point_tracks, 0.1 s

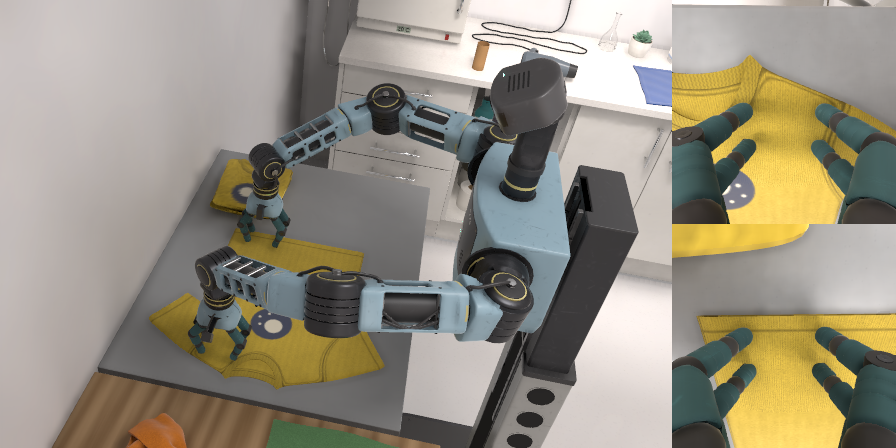R -179 27 1694, -10 76 64, 98 19 -7, 52, tips 19 -34 131, 19 34 131, -19 34 131, -19 -34 131. L -240 250 1420, -10 76 64, -98 -19 7, 52, tips 19 34 131, 19 -34 131, -19 -34 131, -19 34 131. Base. Camera 1152, 10 -76 -64
0: (264.3, 195.9, 1.616)
1: (248.6, 231.2, 1.696)
2: (276.7, 236.8, 1.691)
3: (0.019, -0.034, 0.131)
4: (0.019, 0.034, 0.131)
5: (-0.019, 0.034, 0.131)
6: (-0.019, -0.034, 0.131)
10: (218.4, 303.8, 1.343)
11: (202.5, 340.1, 1.423)
12: (236.0, 346.9, 1.418)
13: (0.019, 0.034, 0.131)
14: (0.019, -0.034, 0.131)
15: (-0.019, -0.034, 0.131)
16: (-0.019, 0.034, 0.131)
base: (0.000, 0.000, 0.000)

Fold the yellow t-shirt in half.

0: (264.0, 199.0, 1.623)
1: (248.3, 234.0, 1.703)
2: (276.4, 239.6, 1.698)
5: (-0.019, 0.035, 0.131)
6: (-0.019, -0.035, 0.131)
10: (218.3, 306.9, 1.350)
11: (202.5, 342.9, 1.430)
12: (235.8, 349.7, 1.424)
16: (-0.019, 0.033, 0.131)
